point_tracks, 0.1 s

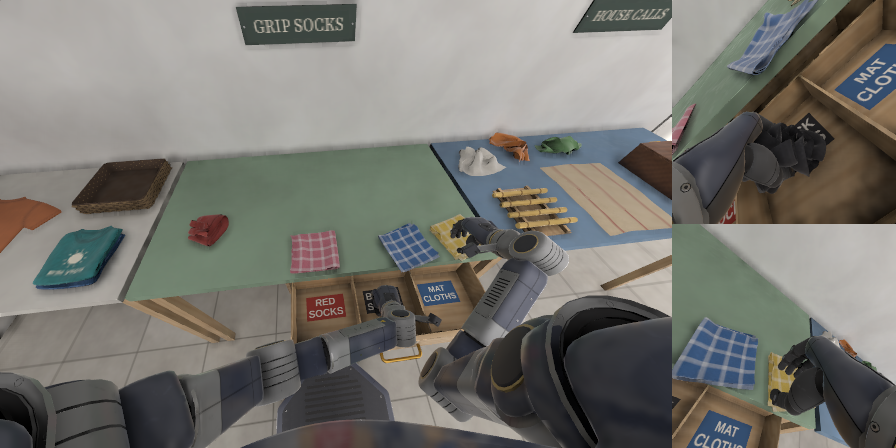R 363 54 666, -1 47 88, -6 -88 47, 31, tips 15 23 124, 21 70 126, 4 70 125, -13 70 122, -27 72 109. L 174 279 774, 0 59 81, -2 81 -59, 19, tips 16 -28 125, 21 -63 125, 4 -61 125, -12 -56 122, -28 -58 110. Base. Camera 1491, 0 -61 -79
0: (480.7, 222.1, 0.560)
1: (459.9, 249.2, 0.654)
2: (454.4, 233.3, 0.678)
3: (0.015, 0.023, 0.124)
4: (0.021, 0.070, 0.126)
5: (0.004, 0.070, 0.125)
6: (-0.013, 0.070, 0.122)
7: (-0.027, 0.072, 0.109)
10: (392.7, 292.0, 0.677)
11: (386.1, 309.6, 0.763)
12: (384.8, 298.0, 0.786)
13: (0.016, -0.028, 0.125)
14: (0.021, -0.063, 0.125)
15: (0.004, -0.061, 0.125)
16: (-0.012, -0.056, 0.122)
17: (-0.028, -0.058, 0.110)
base: (0.000, 0.000, 0.000)

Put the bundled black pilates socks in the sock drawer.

3: (0.016, 0.023, 0.124)
7: (-0.028, 0.073, 0.109)
10: (391.7, 293.7, 0.688)
11: (385.1, 308.7, 0.778)
12: (384.3, 301.5, 0.792)
13: (0.015, -0.031, 0.124)
14: (0.021, -0.062, 0.125)
15: (0.004, -0.060, 0.125)
16: (-0.013, -0.056, 0.122)
17: (-0.028, -0.058, 0.109)
